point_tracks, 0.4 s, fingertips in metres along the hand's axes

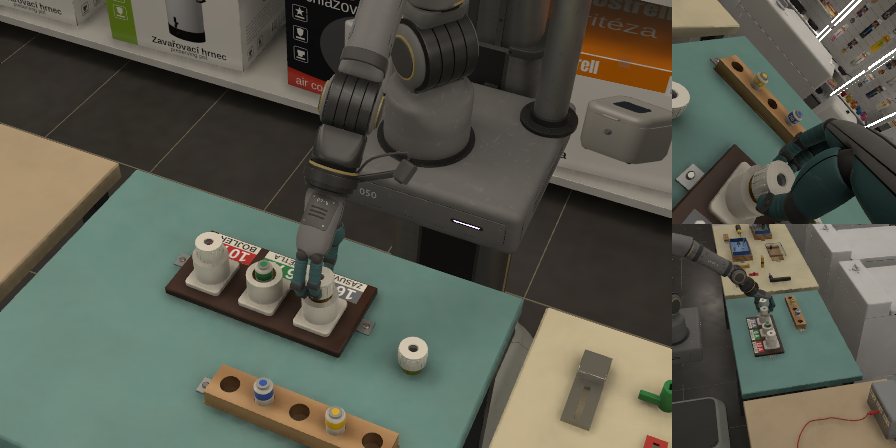R -19 68 1152, 0 72 69, -45 62 -64, 26, tips 12 19 105, 18 58 105, 4 57 105. Base. Camera 1775, 0 -72 -69
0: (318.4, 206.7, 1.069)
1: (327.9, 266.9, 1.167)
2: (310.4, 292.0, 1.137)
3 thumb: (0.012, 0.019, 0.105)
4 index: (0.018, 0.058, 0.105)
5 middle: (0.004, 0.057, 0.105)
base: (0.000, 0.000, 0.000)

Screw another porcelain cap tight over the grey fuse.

0: (317.8, 207.4, 1.070)
1: (330.4, 275.3, 1.159)
2: (307.4, 284.7, 1.147)
3 thumb: (0.015, 0.041, 0.098)
4 index: (0.017, 0.044, 0.101)
5 middle: (0.004, 0.049, 0.103)
